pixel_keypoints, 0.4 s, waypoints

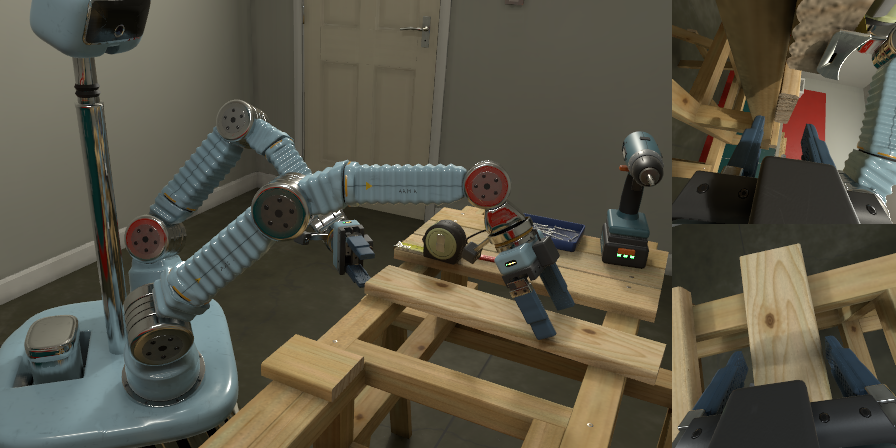R 331 138 959, 46 89 3, -55 31 -78, 94. L 53 81 1158, 30 37 -88, 1 -92 -38, 46. Camera 1303, 2 -93 -38

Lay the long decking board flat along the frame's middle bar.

R681537501 L510530492530545492530590490
